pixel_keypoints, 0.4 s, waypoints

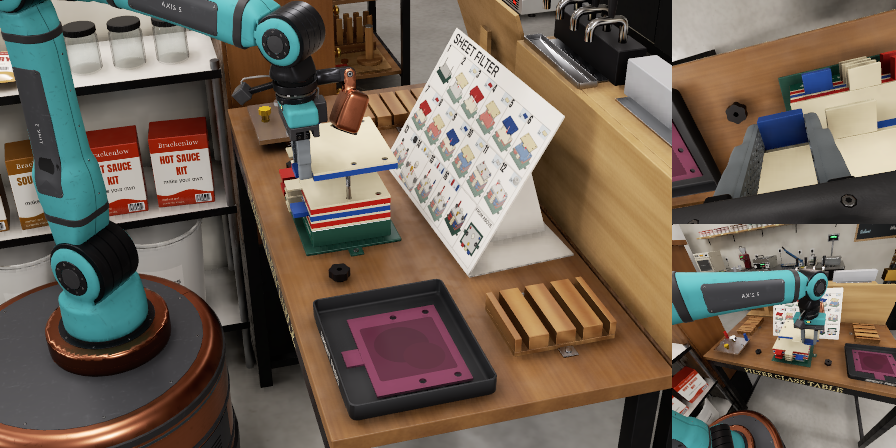R -55 -95 1543, 6 86 51, -22 -49 84, 35. Camera 897, -4 -85 -52

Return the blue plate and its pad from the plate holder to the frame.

R454307527462409537460402517
